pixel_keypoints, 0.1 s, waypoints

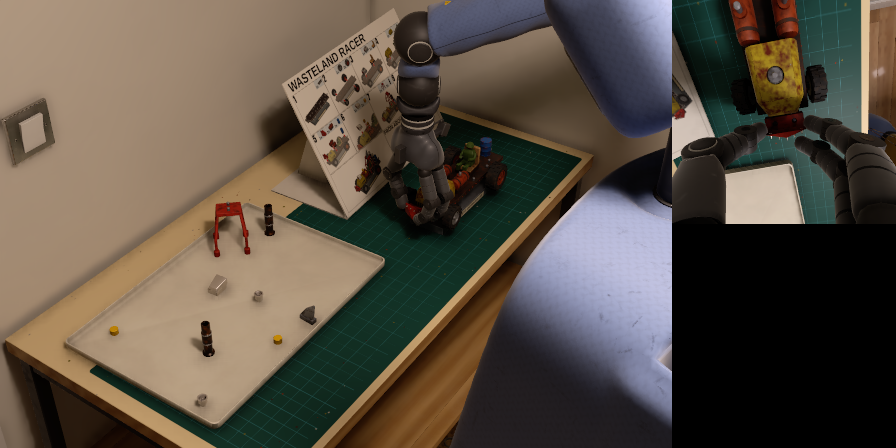R 150 -33 1845, 2 80 60, 65 44 -61, 41, tips 0 -34 177, 15 35 179, -15 25 177. Base. Camera 1151, -1 -80 -59

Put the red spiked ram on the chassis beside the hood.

R580394500564460501590485498t500494500i500505500m500506500 B500500500
